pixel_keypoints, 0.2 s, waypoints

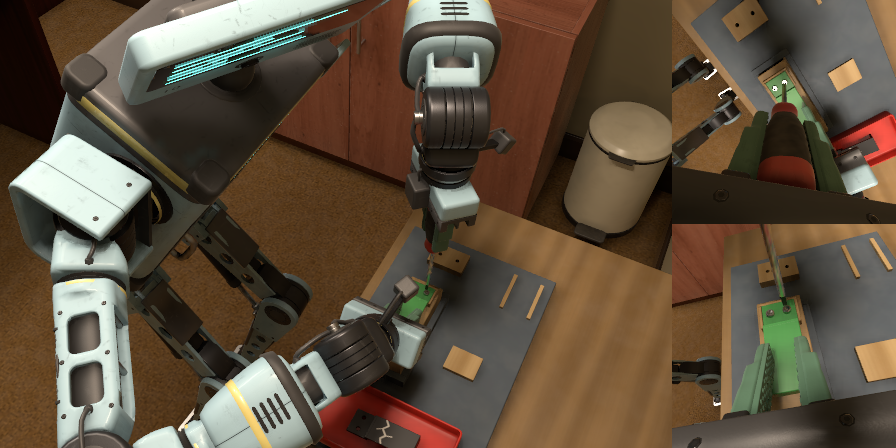R 101 129 1047, 40 -15 91, 87 36 -32, 20. L 134 12 978, 0 63 77, 27 75 -61, 29. Base. Camera 1821, 0 -64 -77

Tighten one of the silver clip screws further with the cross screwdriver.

R540666501556624501580640501 L607431510599529518594512501 B500500500
